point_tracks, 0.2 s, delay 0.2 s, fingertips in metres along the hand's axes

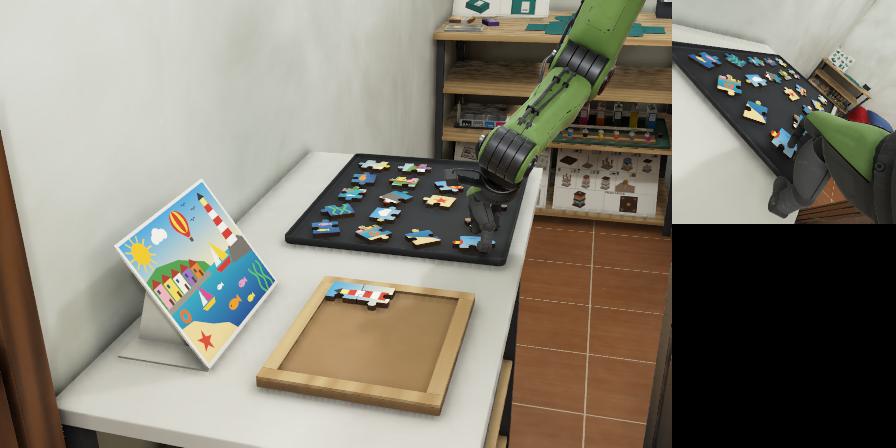R 240 32 1349, 1 91 42, 1 -42 91, 31, tips 16 16 107, 16 79 108, 6 44 74, -10 40 66. Base. Camera 623, -3 -91 -40
0: (482.2, 175.5, 1.299)
1: (480.0, 248.9, 1.326)
2: (475.4, 235.8, 1.372)
3 thumb: (0.016, 0.016, 0.107)
4 index: (0.016, 0.079, 0.108)
5 middle: (0.006, 0.044, 0.074)
6 ring: (-0.010, 0.040, 0.066)
base: (0.000, 0.000, 0.000)

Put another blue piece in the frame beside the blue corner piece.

0: (483.5, 176.8, 1.301)
1: (481.2, 249.9, 1.329)
2: (477.1, 236.5, 1.374)
4 index: (0.015, 0.079, 0.108)
6 ring: (-0.010, 0.041, 0.066)
base: (0.000, 0.000, -0.001)
